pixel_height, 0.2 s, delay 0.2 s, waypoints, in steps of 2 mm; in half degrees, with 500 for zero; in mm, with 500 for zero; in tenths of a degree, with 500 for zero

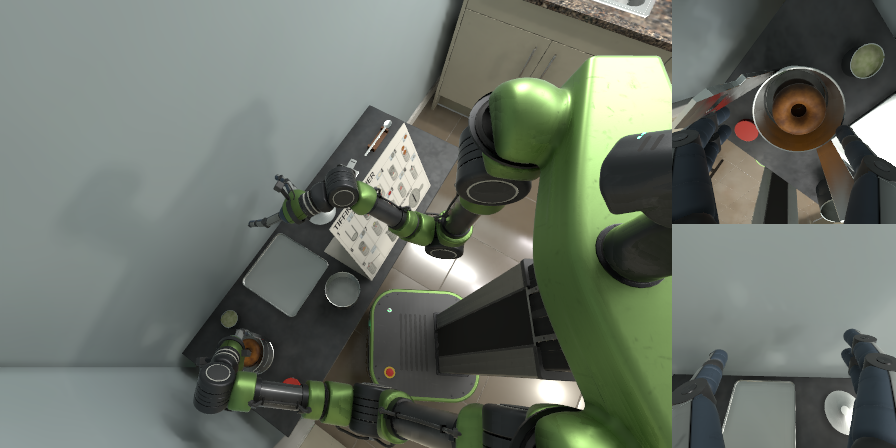R -218 837 411, -75 53 39, 47 0 89, 126, tips 0 -73 145, 12 72 147, -12 72 147. L -290 1008 23, 0 100 -4, -10 4 99, 117, tips 0 68 146, 12 -66 147, -12 -67 147. Base. Camera 1937, -4 92 38, 100 4 0

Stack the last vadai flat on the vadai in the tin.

R267201550500499500500t500501500i500499500m500500500 L246361465496507500499t500500500i500501500m500501500 B500500500
